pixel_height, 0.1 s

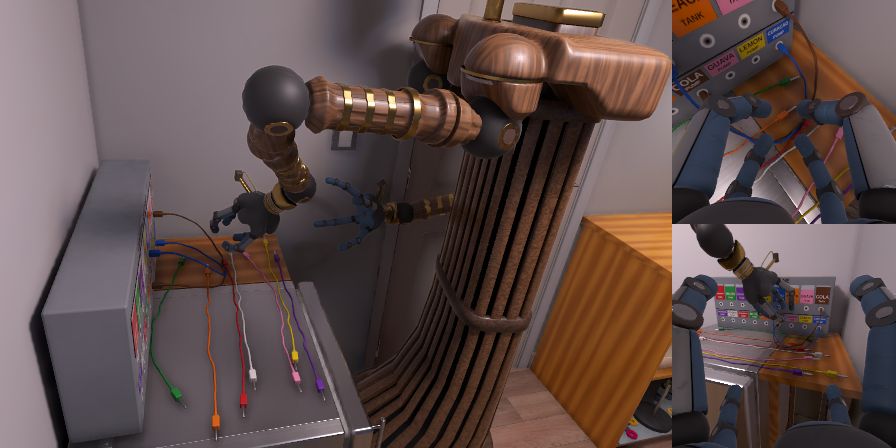R 66 654 1360, -84 -17 -51, -48 68 56, 195, tips 0 -110 179, 109 0 179, 0 109 179, -109 0 179. L -235 652 1172, -68 67 28, -17 -52 84, 50, tips 0 35 179, 35 0 179, 0 -34 179, -34 0 179. Base. Camera 810, 4 45 89, 100 -10 0

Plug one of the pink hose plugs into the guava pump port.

R335212155500500500500t500500500i500500500m500500500r500500500 L235231144500518498512t500505500i506500500m500493500r493500500 B500500500
